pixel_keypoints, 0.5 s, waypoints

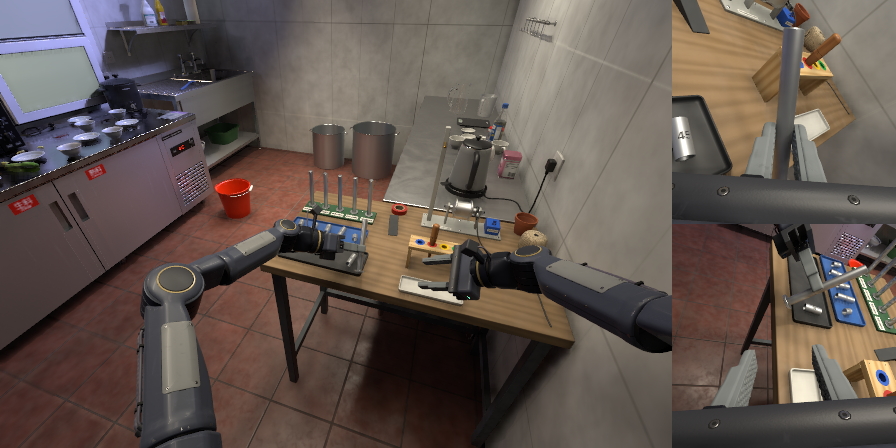R 214 117 722, -67 15 73, 29 -85 44, 51. L 67 71 880, 91 18 38, 40 -9 -91, 15. Camera 685, 0 -81 -58

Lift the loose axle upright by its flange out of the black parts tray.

R625602629572595592584569603 L494538496537541471535537455
